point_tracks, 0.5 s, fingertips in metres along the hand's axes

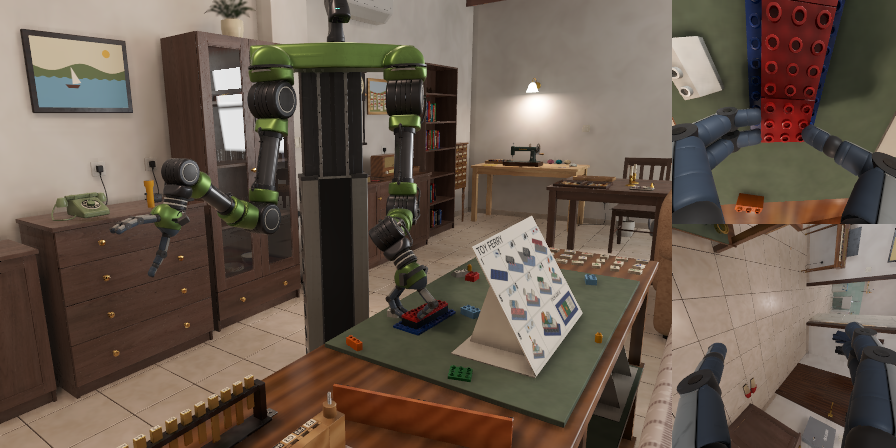R -489 65 1191, -46 67 -58, -33 -74 -59, 126, tips 0 -75 146, 12 74 147, -12 74 147. L 202 251 1286, 6 98 16, 74 6 -67, 37, tips 0 26 125, 12 -28 130, -12 -28 130. Base. Camera 1350, -3 -98 -20
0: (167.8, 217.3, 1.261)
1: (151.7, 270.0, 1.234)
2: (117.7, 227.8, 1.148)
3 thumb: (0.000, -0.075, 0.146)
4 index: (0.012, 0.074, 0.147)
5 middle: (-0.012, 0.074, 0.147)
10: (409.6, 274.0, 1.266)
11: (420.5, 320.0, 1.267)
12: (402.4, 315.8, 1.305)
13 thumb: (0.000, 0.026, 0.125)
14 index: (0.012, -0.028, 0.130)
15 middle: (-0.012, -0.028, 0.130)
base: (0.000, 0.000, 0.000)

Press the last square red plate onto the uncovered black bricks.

0: (167.7, 217.5, 1.259)
1: (151.5, 270.4, 1.232)
2: (117.5, 228.1, 1.146)
10: (405.3, 281.7, 1.283)
11: (417.7, 326.4, 1.280)
12: (404.6, 324.6, 1.309)
13 thumb: (0.000, 0.024, 0.128)
14 index: (0.012, -0.023, 0.130)
15 middle: (-0.012, -0.023, 0.130)
